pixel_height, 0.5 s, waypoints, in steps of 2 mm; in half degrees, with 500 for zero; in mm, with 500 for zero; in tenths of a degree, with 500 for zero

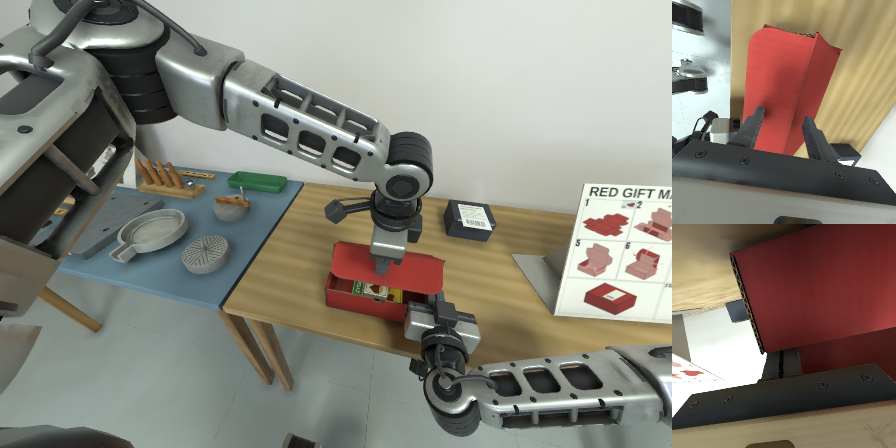R 205 407 279, 24 14 96, -97 0 24, 2. L 90 319 289, 6 97 24, 23 -24 94, 54. Base. Camera 1261, 0 64 76, 100 0 0

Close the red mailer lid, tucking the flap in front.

R432284428499500500498 L381254458520501495473 B500500500
